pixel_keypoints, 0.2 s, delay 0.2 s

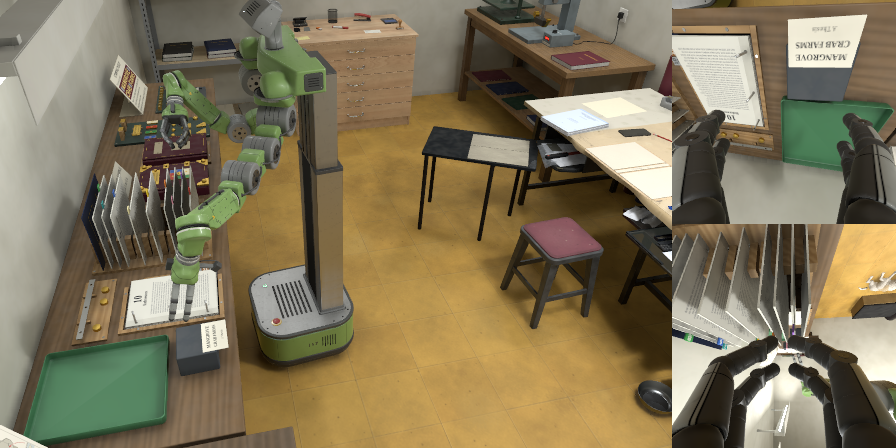R -588 -297 1976, 9 96 -28, 99 -7 10, 10, tips 18 -13 147, 18 12 146, -18 13 147, -18 -13 147. L -426 192 1466, -31 71 63, 18 69 -70, 126, tips 18 74 147, 18 -74 147, -18 -74 147, -18 74 147. Base. Camera 1208, -1 -81 -58

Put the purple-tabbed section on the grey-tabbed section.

R344362525342408532352407533t500500500i500500500m500499500r500500500 L350560500r500500500 B500500500
